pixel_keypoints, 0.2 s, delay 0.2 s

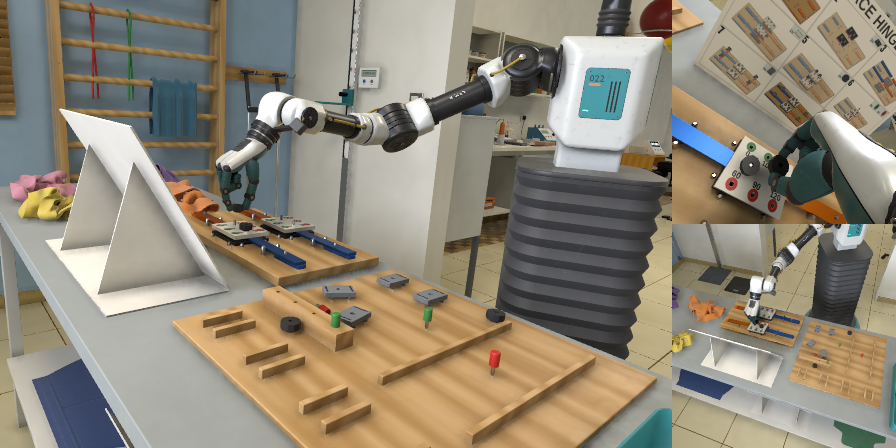R -206 -41 1026, -7 97 24, -78 10 -62, 11, tips 16 28 124, 15 64 125, 7 45 63, -11 42 56, -22 42 51. Base. Camera 315, 7 -97 -24

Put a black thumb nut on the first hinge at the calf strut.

R402384498405469495397471502t501512497i502489497r500500500l501500500 B500500501
